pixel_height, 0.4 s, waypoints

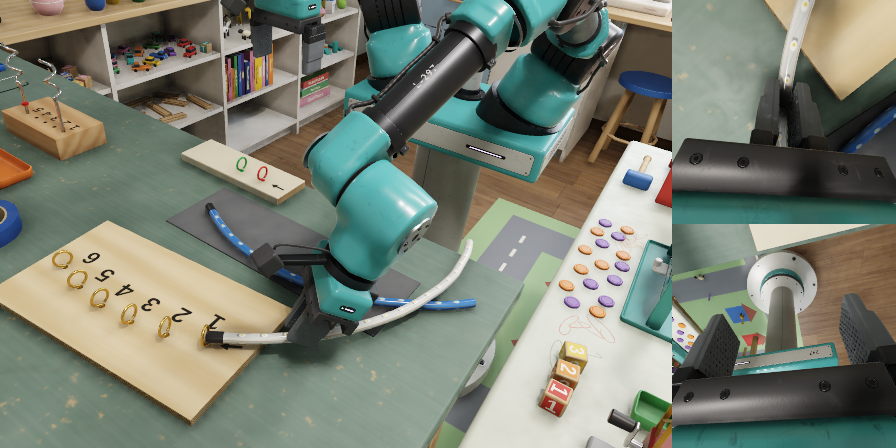R -59 297 866, 0 100 0, -80 0 59, 94. L -3 488 454, -44 90 -7, -17 0 99, 12. Camera 530, 4 59 81, 100 -7 0

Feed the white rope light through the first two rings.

R285055234 L289329043500506500488
